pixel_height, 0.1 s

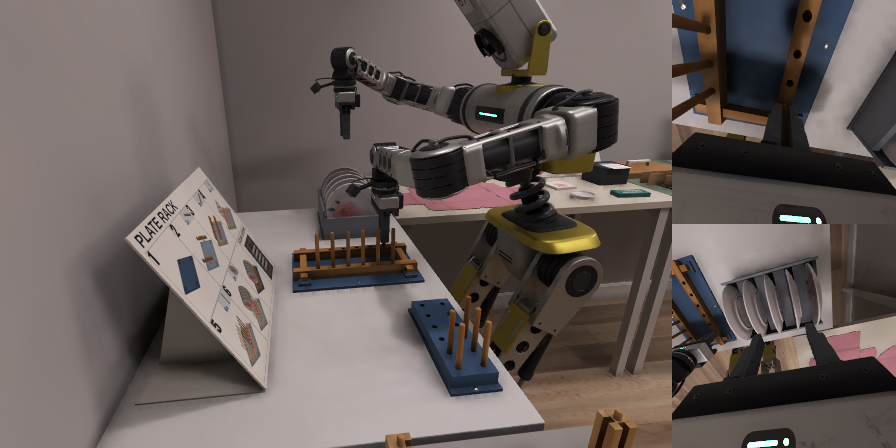R 23 164 1210, 0 100 0, -10 0 100, 58. L 111 390 935, 0 100 0, -10 0 99, 8. Base. Camera 447, -1 35 94, 100 3 0

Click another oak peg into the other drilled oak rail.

R344133282500500500500 L383240043500500500492 B500500500
